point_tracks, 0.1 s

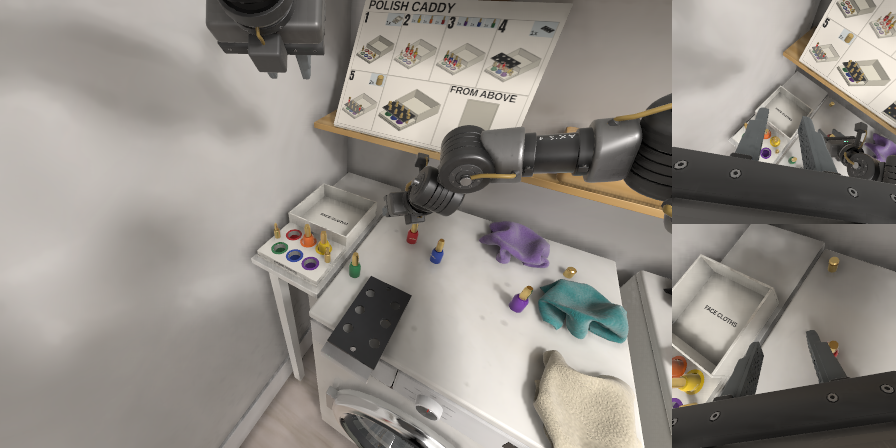R 154 -35 703, -12 11 99, 99 -11 13, 50. L -64 -213 383, 4 -4 100, 100 4 -4, 35. Base. Head -3 41. Camera 561, 0 -75 -66
0: (415.9, 199.8, 0.585)
1: (383.1, 210.4, 0.698)
2: (409.8, 207.5, 0.708)
10: (261.5, 0.9, 0.263)
11: (307.9, 67.1, 0.382)
12: (267.9, 66.2, 0.384)
base: (0.000, 0.000, 0.000)
head: (-0.052, 0.720)

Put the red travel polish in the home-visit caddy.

0: (430.7, 198.4, 0.597)
1: (397.1, 210.8, 0.711)
2: (423.5, 208.4, 0.719)
10: (261.3, 0.6, 0.263)
11: (307.8, 66.9, 0.382)
12: (267.7, 66.0, 0.384)
head: (-0.051, 0.719)
